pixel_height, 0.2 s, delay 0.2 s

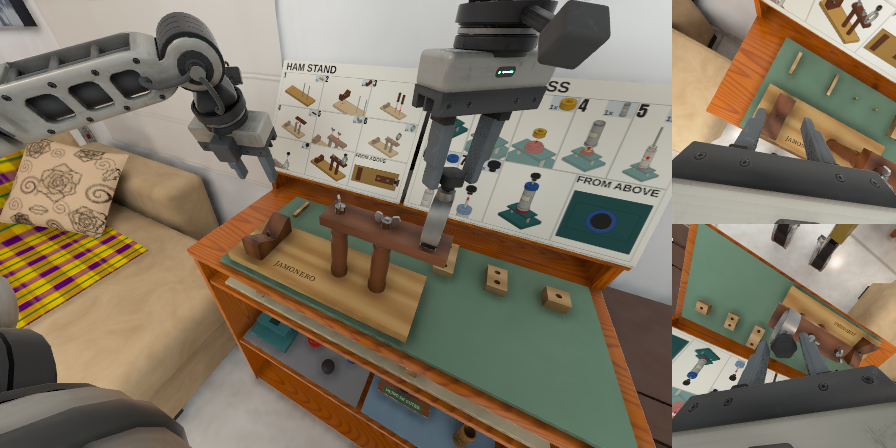R 136 137 266, 0 100 0, -97 0 -26, 42. L -148 216 423, 8 91 40, 98 1 -21, 50. Base. Camera 426, 0 62 78, 100 0 0

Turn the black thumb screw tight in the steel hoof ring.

R451173289500500500483 L256172210 B500500500
